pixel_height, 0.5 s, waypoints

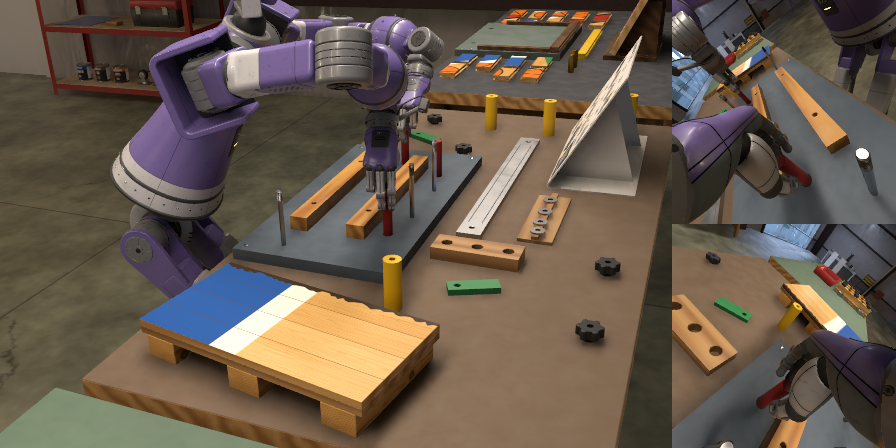R 70 616 1434, 0 100 1, -16 1 -99, 33, tips 14 23 125, 24 70 125, 6 71 126, -10 40 65. L 133 617 1827, -3 100 -1, 41 2 91, 33, tips 14 -23 124, 24 -71 126, 6 -70 125, -10 -40 66. Base. Camera 716, -2 42 91, 100 5 0

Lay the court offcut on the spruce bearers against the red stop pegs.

R386171158t500500500i500500500m500501500r500500500 L403133099500500500501t500500500i500500500m500499500r500500500 B500500500
